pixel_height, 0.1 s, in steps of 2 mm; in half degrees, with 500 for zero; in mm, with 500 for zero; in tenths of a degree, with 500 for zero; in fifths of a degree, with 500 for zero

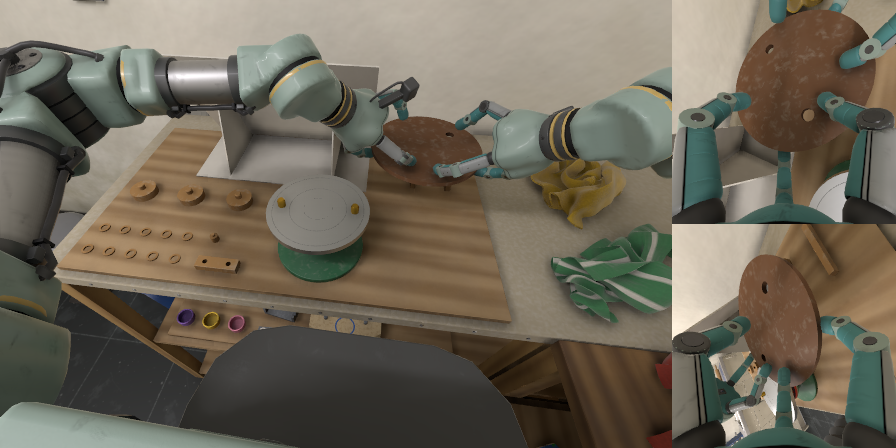R 216 315 417, -39 66 65, -1 70 -72, 84, tips 0 -50 146, 43 25 147, -43 25 147. L 102 315 455, 64 65 41, 46 10 -88, 84, tips 0 51 147, 43 -25 147, -44 -25 147. Base. Head 8 50. Camera 1357, 0 77 64, 100 0 0

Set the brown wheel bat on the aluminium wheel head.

R433159523500518500499t500500500i498498500m501502499 L366140523500518500499t500500500i501500500m503499500 B500500500
